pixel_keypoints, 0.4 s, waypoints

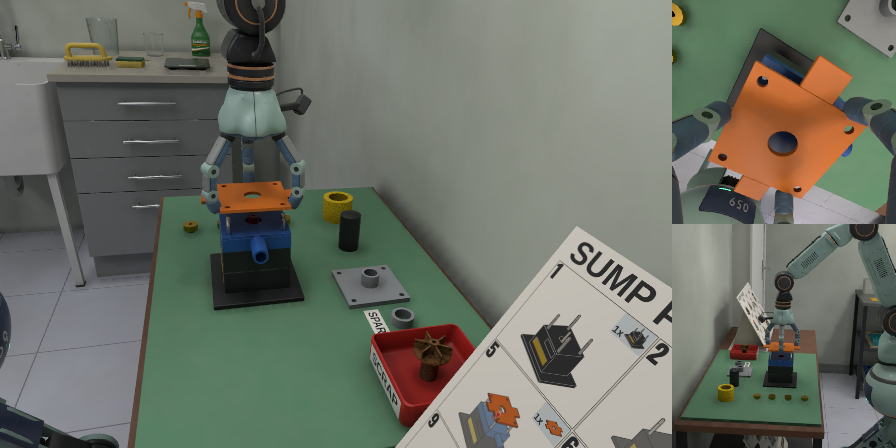R -119 -46 697, -6 89 45, 26 45 -85, 102, tips 0 -55 147, 53 30 147, -54 31 147. Base. Camera 435, 6 -89 -45

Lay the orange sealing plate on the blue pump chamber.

R415335505413438495422482514t500509500i480493500m519493500
